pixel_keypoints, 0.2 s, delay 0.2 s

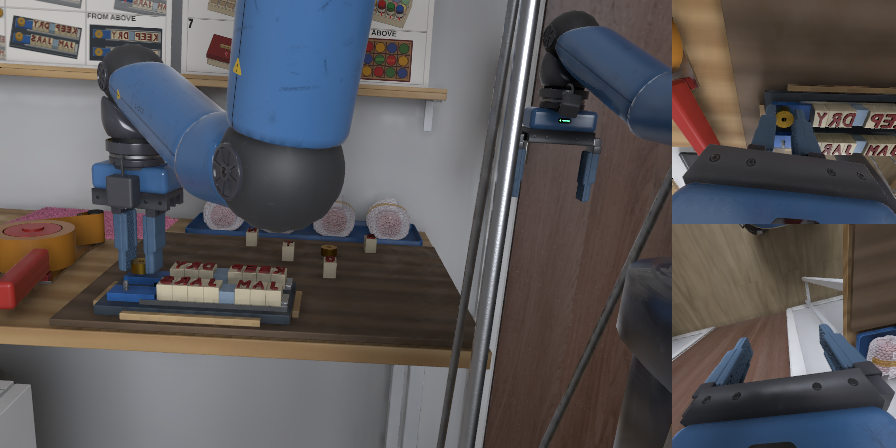R 327 -52 868, -6 97 25, -100 -7 4, 94. L -246 45 711, -6 96 26, 99 9 -14, 24. Base. Camera 288, 6 -97 -25

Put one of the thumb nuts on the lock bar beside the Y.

R722330500 L302412501308559485303547515 B500500500
